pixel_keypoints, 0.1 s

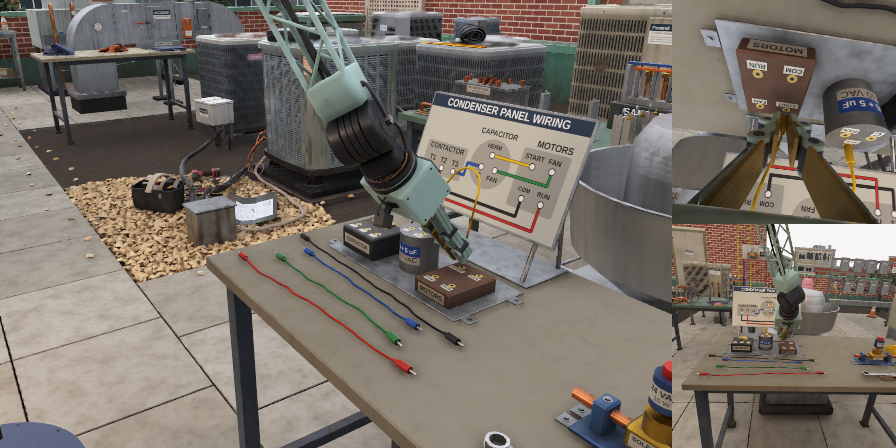R 230 48 1124, 56 56 61, -55 -30 78, 10. Base. Camera 535, -1 -93 -36

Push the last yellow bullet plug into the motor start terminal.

R590487502623543506616538498 B500500500
